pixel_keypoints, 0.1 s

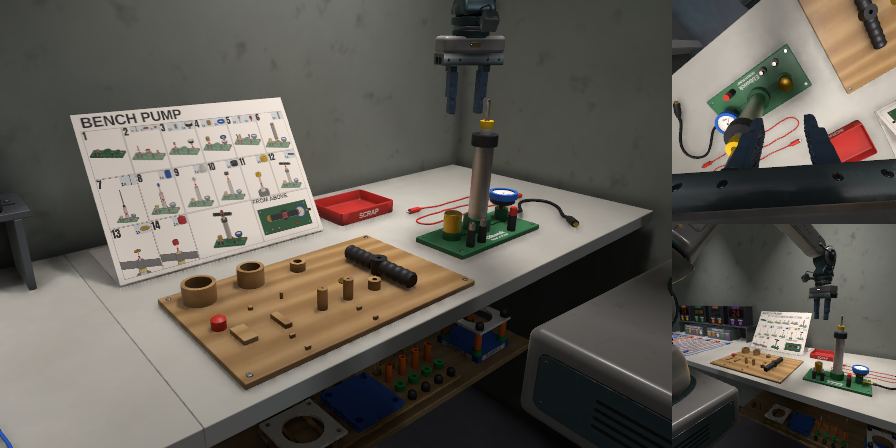R 233 -212 948, 0 94 35, -98 6 -17, 41. Base. Camera 386, 0 -94 -34

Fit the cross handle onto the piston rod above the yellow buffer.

R616246478626352482595354476 B500500500
